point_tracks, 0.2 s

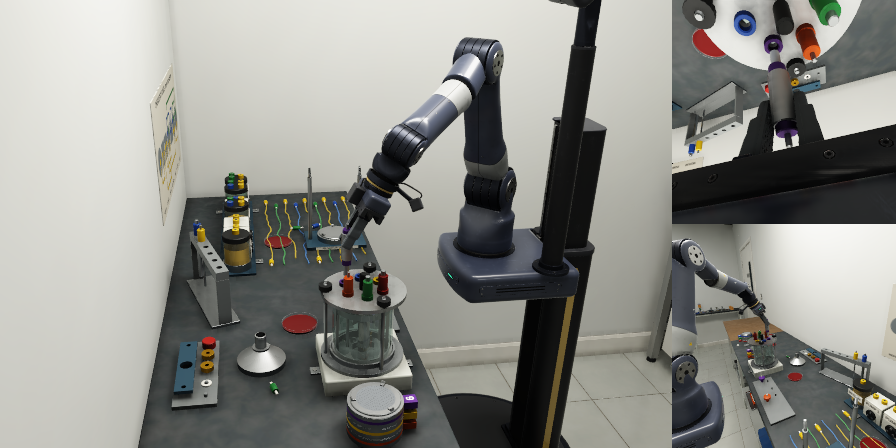R 22 32 1340, -49 82 29, 14 40 -91, 23. Base. Camera 1713, 0 -92 -39
0: (375.6, 189.5, 1.305)
1: (344.3, 234.3, 1.359)
2: (347.5, 243.1, 1.320)
base: (0.000, 0.000, 0.000)

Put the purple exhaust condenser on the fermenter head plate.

0: (374.9, 191.2, 1.307)
1: (344.0, 236.5, 1.358)
2: (346.7, 244.0, 1.325)
